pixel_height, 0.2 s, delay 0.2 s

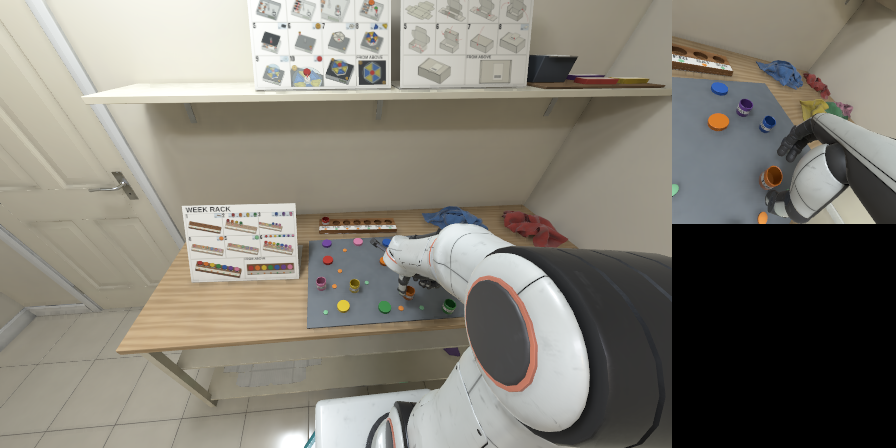R 264 658 474, 0 100 1, 81 -1 58, 62, tips 21 25 176, 34 108 178, 9 108 178, -14 58 94, -30 56 85. Base. Camera 736, 0 63 78, 100 0 0

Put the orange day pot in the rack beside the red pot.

R409287058500500500471t500516500i500484500m500484500r500500500l500500500
